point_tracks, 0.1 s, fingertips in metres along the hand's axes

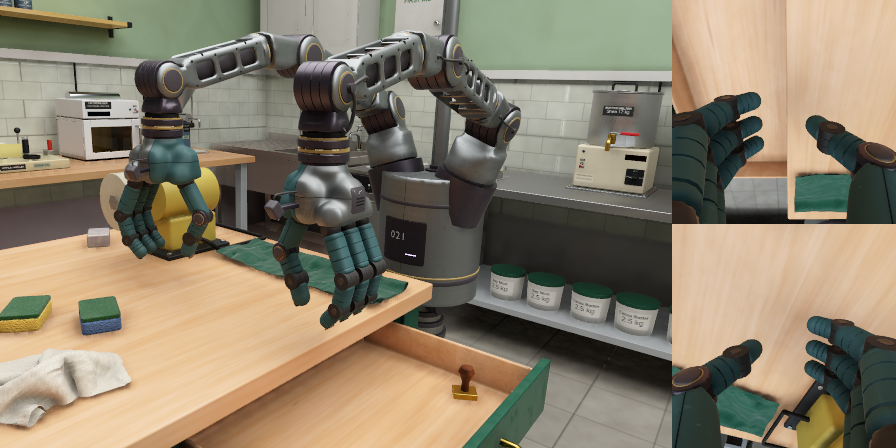R -369 42 1173, -3 97 25, -97 -9 22, 64, tips 0 -47 232, 37 44 235, 0 45 235, -37 45 234. L -24 126 906, -2 97 25, -77 -17 61, 63, tips 0 47 232, 37 -44 235, 0 -45 235, -37 -44 235. Camera 1308, 4 -97 -24
0: (164.7, 188.7, 1.143)
1: (184.5, 244.2, 1.164)
2: (150.4, 240.4, 1.183)
3 thumb: (0.000, -0.047, 0.232)
4 index: (0.037, 0.044, 0.235)
5 middle: (0.000, 0.045, 0.235)
6 ring: (-0.037, 0.045, 0.234)
10: (321.7, 229.3, 0.875)
11: (302.8, 291.2, 0.931)
12: (339.9, 304.0, 0.880)
13 thumb: (0.000, 0.047, 0.232)
14 index: (0.037, -0.044, 0.235)
15 middle: (0.000, -0.045, 0.235)
16 ring: (-0.037, -0.044, 0.235)

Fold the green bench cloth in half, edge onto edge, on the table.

0: (164.2, 188.7, 1.142)
1: (183.6, 244.5, 1.161)
2: (149.6, 240.6, 1.181)
4 index: (0.037, 0.045, 0.235)
10: (320.6, 229.6, 0.874)
11: (301.2, 291.9, 0.928)
12: (338.6, 304.5, 0.878)
16 ring: (-0.037, -0.045, 0.235)
